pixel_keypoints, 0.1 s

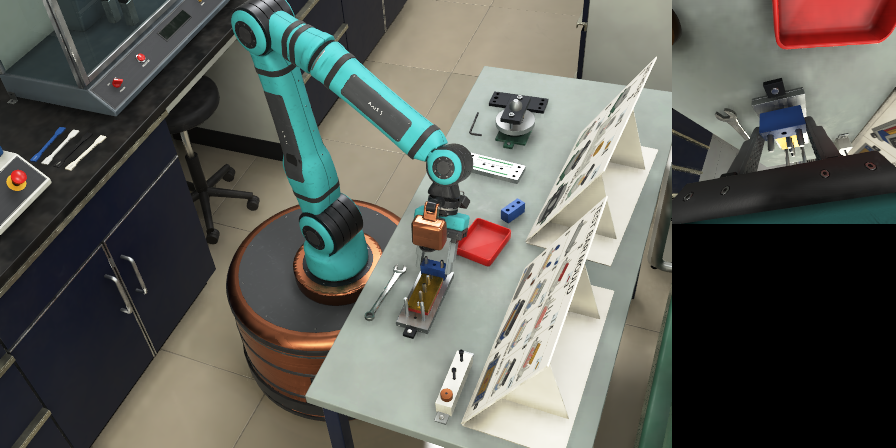R 214 89 1774, -11 96 27, 90 21 -38, 56. Camera 1370, -13 -71 -69

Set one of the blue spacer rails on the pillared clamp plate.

R606485503584557501610567505
